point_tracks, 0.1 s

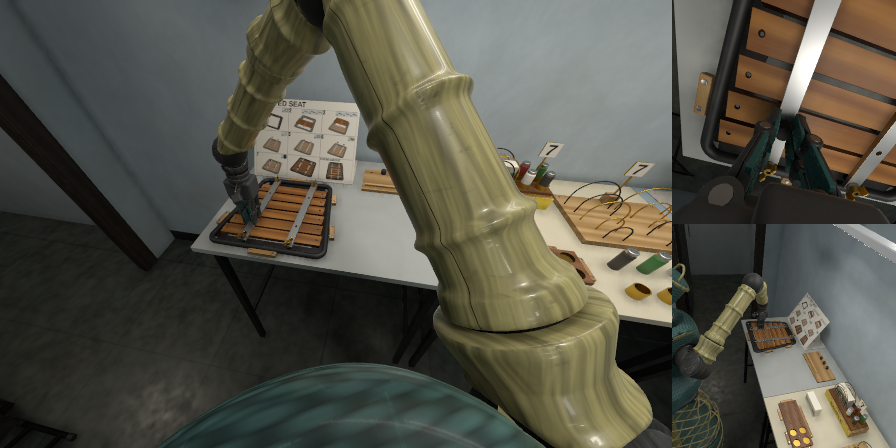R -276 -29 804, 0 71 71, 98 13 -13, 18. Base. Head -18 45. Camera 593, 0 -71 -71
0: (241.0, 184.2, 0.719)
1: (245.6, 213.5, 0.806)
2: (256.3, 214.9, 0.801)
base: (0.000, 0.000, 0.000)
head: (-0.316, 0.785)

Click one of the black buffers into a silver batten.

0: (241.5, 185.8, 0.723)
1: (248.5, 215.0, 0.809)
2: (254.2, 215.8, 0.806)
head: (-0.314, 0.785)
